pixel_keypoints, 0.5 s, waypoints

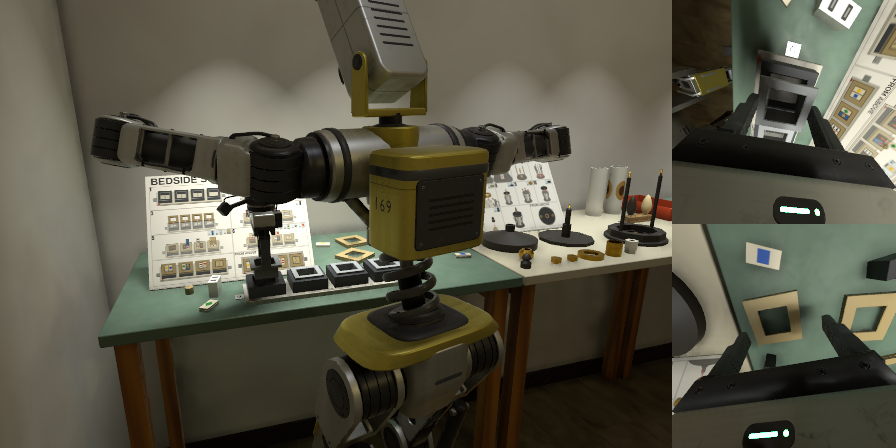R 331 16 1320, 1 97 26, -91 11 -39, 100. L -169 83 1010, 2 96 26, -26 -25 93, 69. Base. Camera 429, -2 -97 -26

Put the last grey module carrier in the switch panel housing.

R611453510624506508592513512 L425477500426543495430559505 B500500500
